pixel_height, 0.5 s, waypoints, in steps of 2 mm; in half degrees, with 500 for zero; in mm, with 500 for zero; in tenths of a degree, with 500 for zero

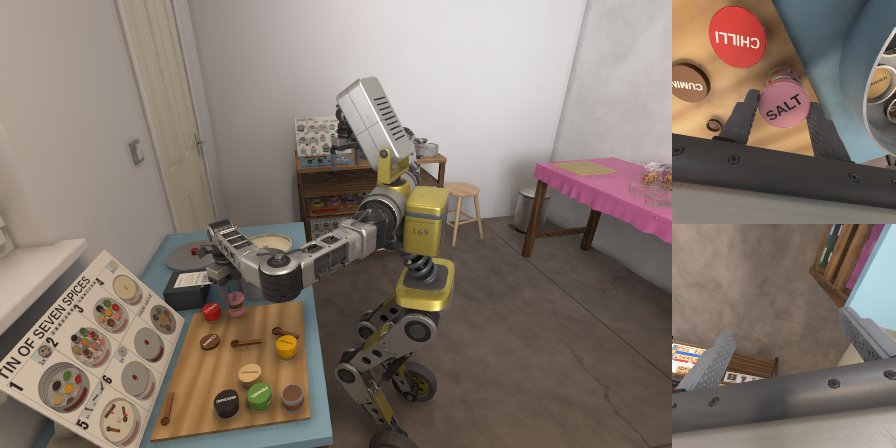R 27 430 1467, 0 100 0, -81 0 -59, 110. L -320 627 841, 1 100 0, 56 0 83, 51. Base. Camera 1508, -2 43 90, 100 4 0

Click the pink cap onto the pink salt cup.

R345164539 L235303425500500500484
